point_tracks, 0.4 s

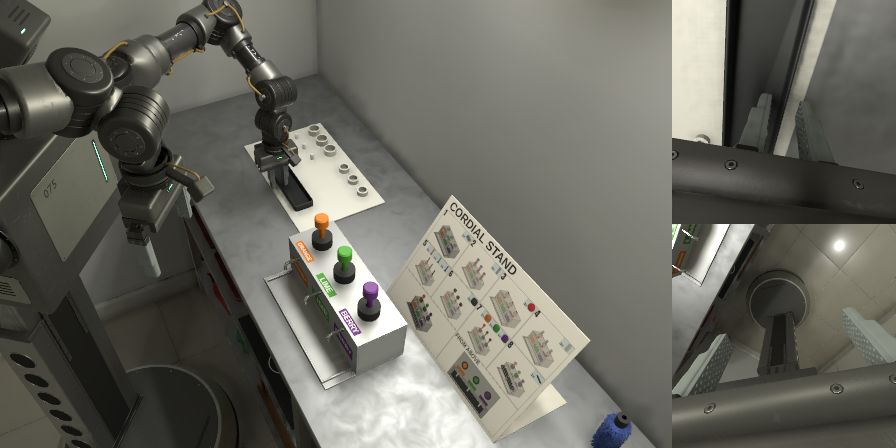R -248 21 897, 0 69 72, -21 70 -68, 110. L -160 -118 1696, 0 69 72, -89 33 -32, 26. Base. Camera 1171, 0 -69 -72
0: (149.8, 176.6, 0.811)
1: (184.3, 207.2, 0.941)
2: (149.1, 270.4, 0.853)
10: (274.8, 147.5, 1.609)
11: (270.3, 183.5, 1.689)
12: (285.3, 178.5, 1.703)
base: (0.000, 0.000, 0.000)

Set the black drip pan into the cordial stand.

0: (149.9, 176.4, 0.811)
1: (184.4, 207.0, 0.941)
2: (149.2, 270.2, 0.853)
10: (274.8, 147.3, 1.610)
11: (274.6, 181.9, 1.694)
12: (281.1, 179.7, 1.700)
